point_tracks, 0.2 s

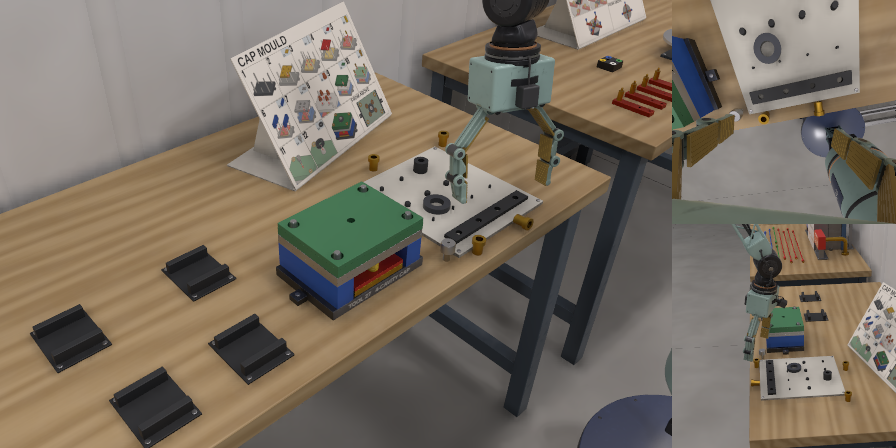R 304 -64 1213, 4 89 45, 93 -20 30, 165. Camera 780, 0 -80 -60
0: (505.7, 125.6, 1.158)
1: (456.8, 197.7, 1.185)
2: (543.2, 179.2, 1.241)

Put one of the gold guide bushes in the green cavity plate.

0: (520.6, 127.5, 1.164)
1: (476.3, 202.2, 1.187)
2: (552.9, 175.2, 1.260)
